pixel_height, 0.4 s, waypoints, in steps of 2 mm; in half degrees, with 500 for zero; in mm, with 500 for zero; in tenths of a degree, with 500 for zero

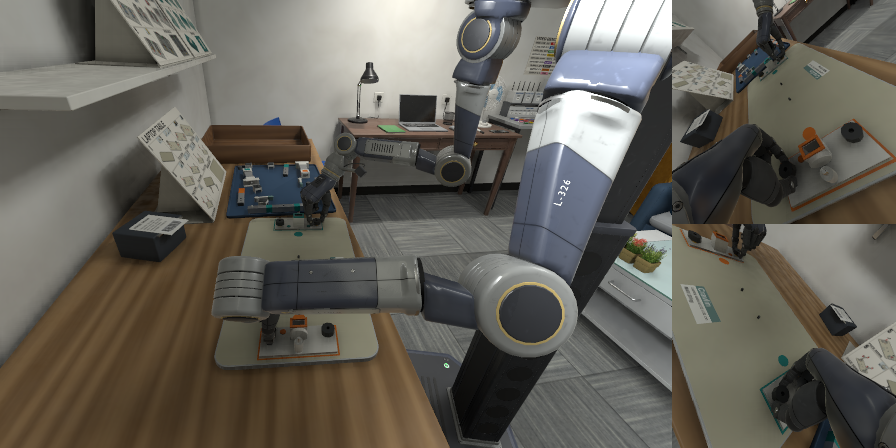R -34 466 808, 1 100 0, -80 0 -60, 10, tips 14 29 124, 15 64 126, 7 45 63, -10 42 56, -22 42 51. L -99 466 389, 0 100 0, 16 0 -99, 9, tips 16 -30 124, 15 -64 125, 7 -45 62, -10 -43 56, -22 -42 51. Base. Camera 1298, 3 51 86, 100 -5 0

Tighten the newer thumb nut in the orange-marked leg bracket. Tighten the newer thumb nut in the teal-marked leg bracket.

R315220416501568500490t503507499i500493498m500500501r500500501l500500500 L268331415500604500491t499486496i503515495m500501500r500499500l500500500 B500500500
